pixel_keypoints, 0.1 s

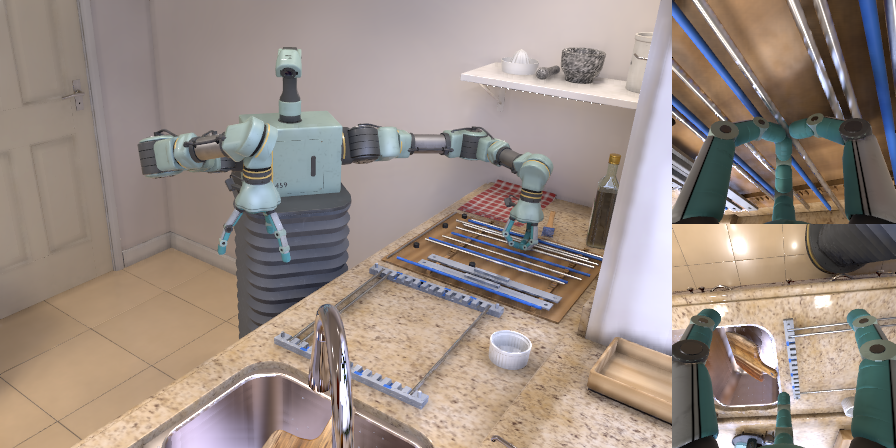R -167 43 1411, -2 91 42, 95 -11 29, 142, tips 0 -82 147, 71 41 147, -71 41 147. L 539 72 1897, -11 94 31, 59 -19 78, 3, tips 0 15 132, 6 -3 132, -6 -4 131. Base. Camera 1128, 2 -91 -42

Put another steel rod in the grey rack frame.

R422452500 L682463479676522478673522482t500494497i493504495m506503496 B500500500
